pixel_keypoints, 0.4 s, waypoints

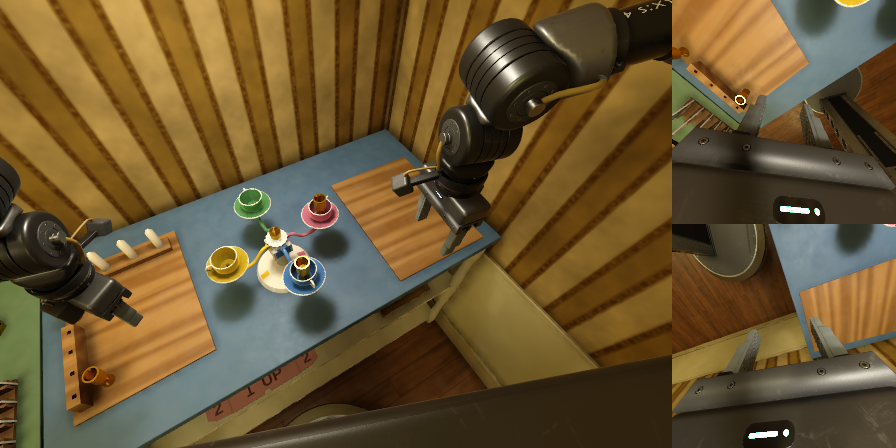R 174 12 552, 0 59 80, -39 -74 55, 70. L -363 149 524, 1 59 80, 94 27 -21, 48. Base. Camera 1530, 0 -60 -80

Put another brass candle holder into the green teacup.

R618438500 L159623460247653495200677438 B500500500
